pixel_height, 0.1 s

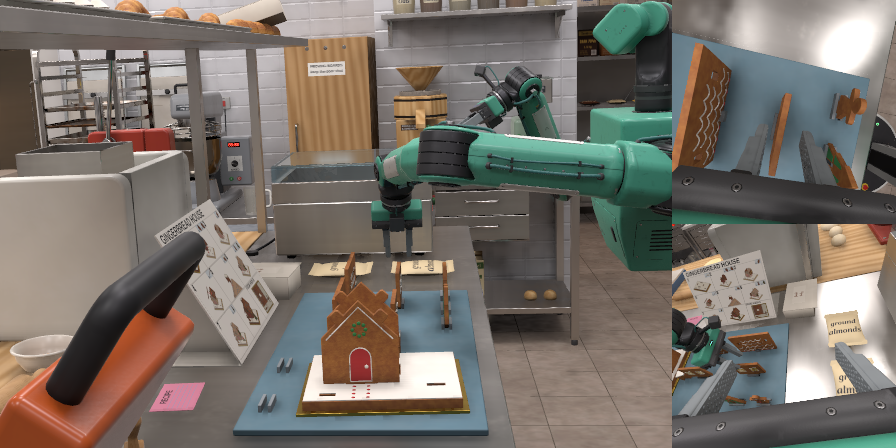R 284 199 2151, -84 53 -12, -6 13 99, 110. L 121 439 1929, 3 94 34, 100 -1 -7, 36. Base. Camera 582, -1 19 98, 100 5 0

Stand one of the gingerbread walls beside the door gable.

R454132383500500500500 L398254129498504500500 B500500500
